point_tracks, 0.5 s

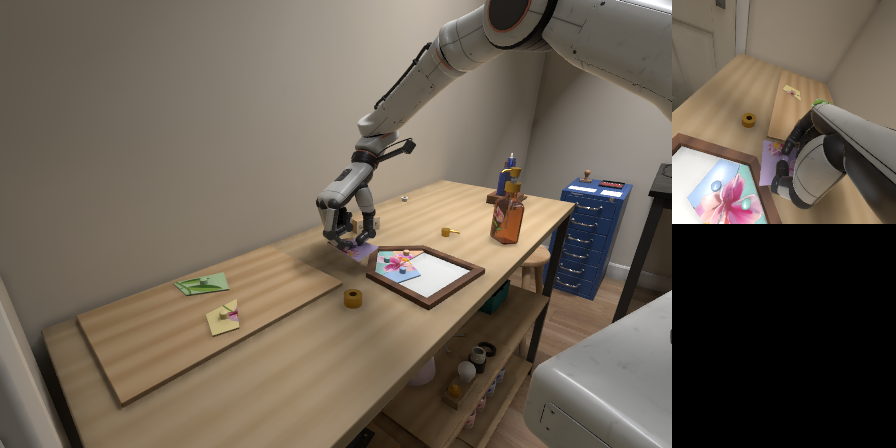R 39 55 781, 16 97 17, -85 22 -49, 2, tips 24 48 154, 26 80 157, 9 62 96, -14 59 85, -30 58 77. Base. Camera 387, -1 -93 -36
0: (344.2, 195.0, 0.761)
1: (356.3, 246.1, 0.786)
2: (348.3, 248.6, 0.776)
3: (0.024, 0.048, 0.154)
4: (0.026, 0.080, 0.157)
5: (0.009, 0.062, 0.096)
6: (-0.014, 0.059, 0.085)
7: (-0.030, 0.058, 0.077)
base: (0.000, 0.000, 0.000)

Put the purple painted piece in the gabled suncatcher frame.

0: (368.6, 197.5, 0.744)
1: (382.9, 244.1, 0.793)
2: (380.7, 248.3, 0.777)
3: (0.025, 0.050, 0.154)
4: (0.026, 0.078, 0.155)
5: (0.009, 0.062, 0.095)
6: (-0.014, 0.060, 0.084)
